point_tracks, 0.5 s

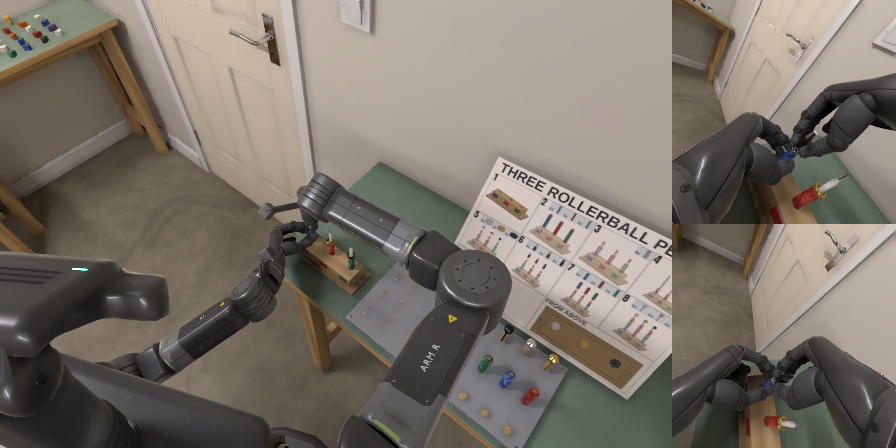R -55 -3 984, 5 61 79, -24 -76 61, 3, tips 12 36 123, 24 54 125, 6 54 125, -10 40 59, -21 40 54. L -60 21 1011, 81 -25 53, 55 64 -53, 9, tips 15 -34 124, 23 -58 125, 5 -58 125, -10 -42 56, -22 -42 51. Base. Camera 868, -5 -61 -79
0: (305.5, 185.6, 0.889)
1: (311.9, 225.5, 0.977)
2: (309.8, 217.8, 0.991)
3: (0.012, 0.036, 0.123)
4: (0.024, 0.054, 0.125)
5: (0.006, 0.054, 0.125)
6: (-0.010, 0.040, 0.059)
7: (-0.021, 0.040, 0.054)
10: (263.2, 246.8, 0.947)
11: (312.6, 236.2, 1.003)
12: (306.2, 228.2, 1.018)
13: (0.015, -0.034, 0.124)
14: (0.023, -0.058, 0.125)
15: (0.005, -0.058, 0.125)
16: (-0.010, -0.042, 0.056)
17: (-0.022, -0.042, 0.051)
base: (0.000, 0.000, 0.000)

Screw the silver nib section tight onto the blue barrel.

0: (305.0, 185.2, 0.889)
1: (307.1, 223.8, 0.980)
2: (313.5, 218.7, 0.988)
3: (0.021, 0.052, 0.118)
4: (0.022, 0.044, 0.121)
5: (0.006, 0.044, 0.120)
6: (-0.011, 0.042, 0.057)
7: (-0.021, 0.042, 0.051)
10: (263.4, 246.9, 0.947)
11: (311.8, 235.1, 1.006)
12: (307.3, 229.5, 1.016)
13: (0.019, -0.062, 0.112)
14: (0.021, -0.045, 0.120)
15: (0.005, -0.043, 0.117)
16: (-0.011, -0.042, 0.057)
